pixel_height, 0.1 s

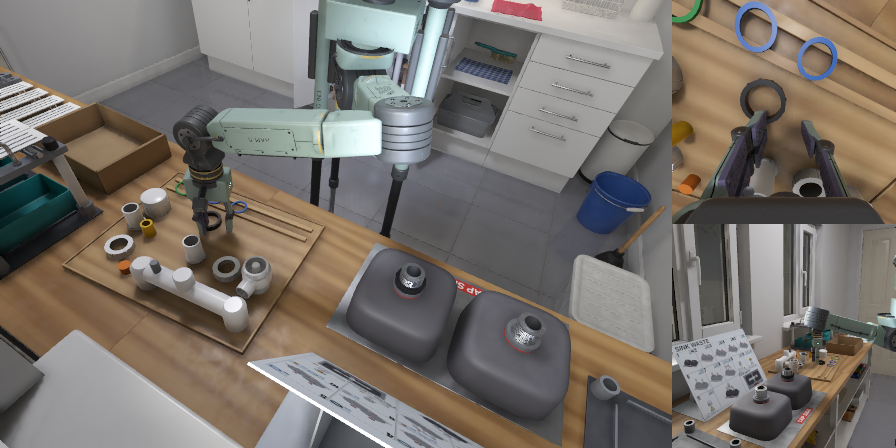R -228 621 583, -3 100 0, 100 3 1, 44. Base. Camera 659, 5 72 69, 100 -7 0

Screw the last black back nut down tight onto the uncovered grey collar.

R217223037500500496499 B500500500
